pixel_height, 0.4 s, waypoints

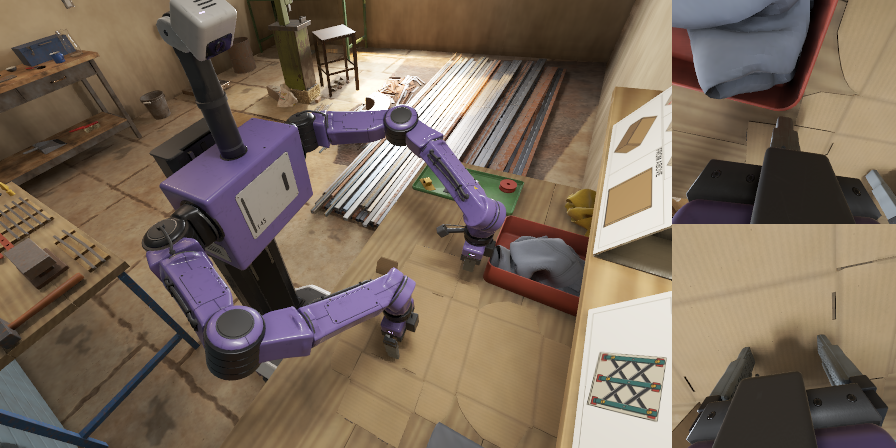R 67 799 365, 8 100 -4, -48 0 -88, 91. L 286 769 546, 0 100 0, -48 0 -88, 0. Base. Camera 815, -9 71 70, 99 13 0

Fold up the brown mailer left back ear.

R400337004501500500501 L469267042500500500500 B500500500
